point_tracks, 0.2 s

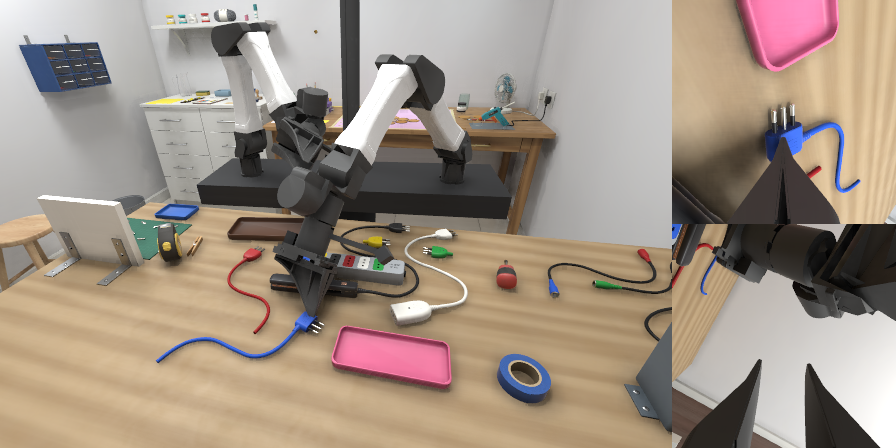R -66 -119 688, -27 55 -79, 40 -68 -61, 34. L -39 145 559, -34 94 -9, -32 -20 -92, 0. Camera 1227, -4 -87 -50
0: (320.9, 144.9, 0.783)
1: (299.1, 175.7, 0.704)
2: (308.0, 155.2, 0.671)
10: (336.3, 242.0, 0.570)
11: (309.9, 309.0, 0.550)
12: (314.4, 308.5, 0.568)

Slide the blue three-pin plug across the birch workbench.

0: (320.9, 144.9, 0.783)
1: (299.1, 175.8, 0.704)
2: (308.1, 155.3, 0.671)
10: (343.9, 237.9, 0.572)
11: (320.8, 305.3, 0.557)
12: (324.9, 304.2, 0.575)
